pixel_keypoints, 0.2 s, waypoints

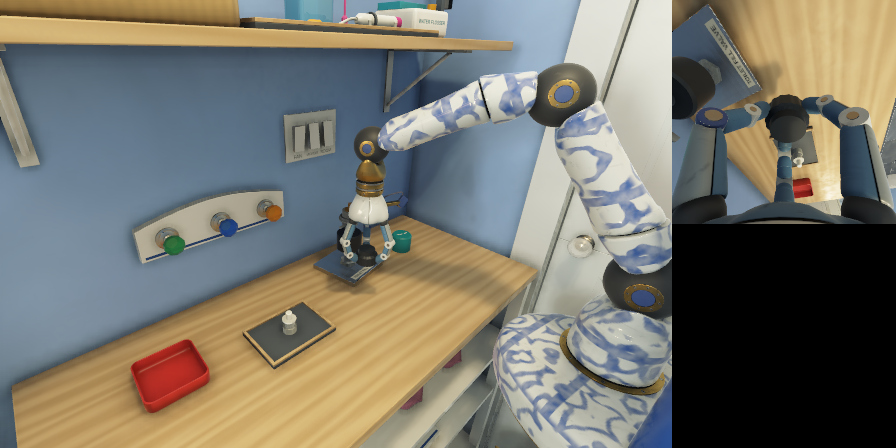R 70 68 821, -1 91 42, -8 42 -90, 42, tips 0 -26 144, 28 15 146, -26 16 145. Camera 552, 2 -89 -45

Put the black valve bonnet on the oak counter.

R538497500536559491533574509t500532481i450476458m549476458
